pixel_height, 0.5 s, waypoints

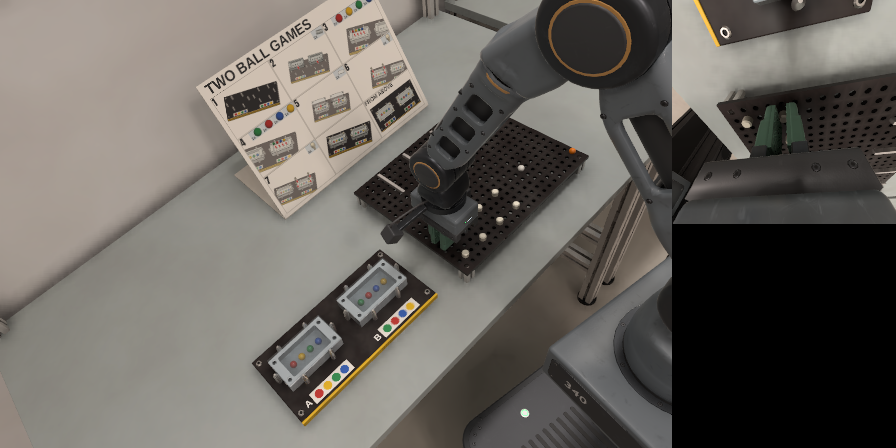R 48 735 516, 0 100 0, -67 0 75, 10. Base. Camera 751, -15 78 60, 98 19 0

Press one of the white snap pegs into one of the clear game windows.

R428228062500500500490 B500500500
